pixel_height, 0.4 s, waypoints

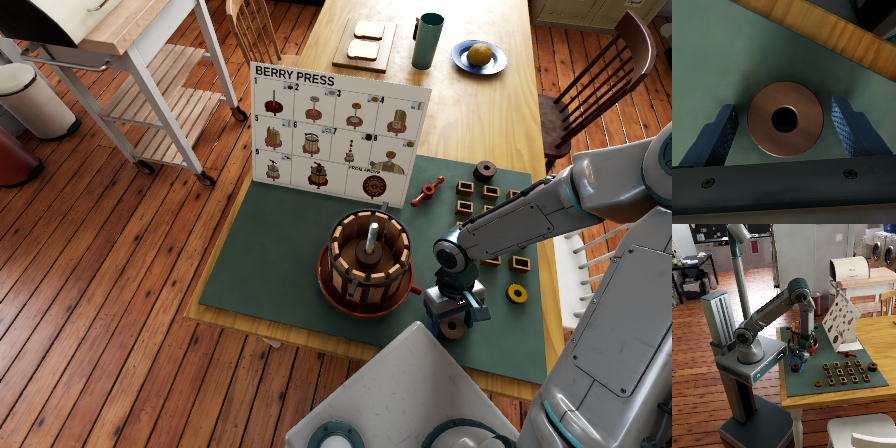R 252 733 148, 13 89 -44, -95 -1 -31, 77. Base. Head 52 61. Camera 764, 0 87 49, 100 0 0

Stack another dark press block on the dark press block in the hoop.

R450327032500500500466 B500500500
